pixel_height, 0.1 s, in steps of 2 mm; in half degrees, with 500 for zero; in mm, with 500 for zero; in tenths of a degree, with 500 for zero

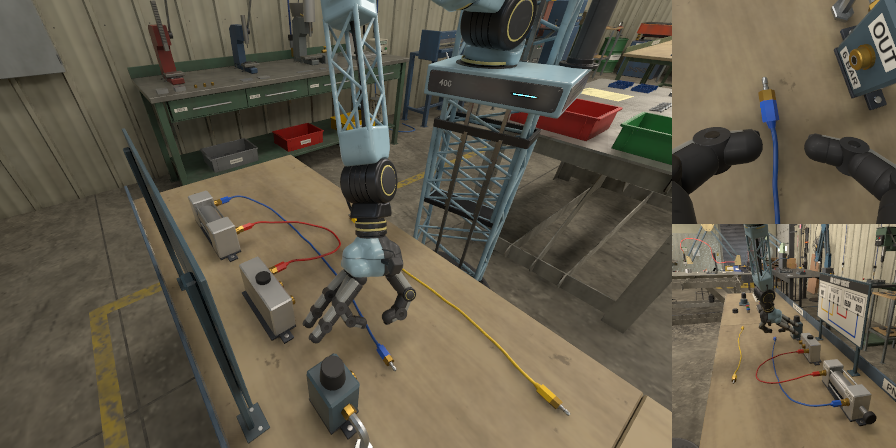R 72 523 370, 5 86 -51, -96 -10 -26, 33, tips 0 -29 158, 30 124 158, 0 27 160, -30 124 157. Base. Camera 1439, 0 60 80, 100 1 0

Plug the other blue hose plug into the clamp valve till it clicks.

R375332446498492496499t500500500i500501499m500500500r500500500 B500500500
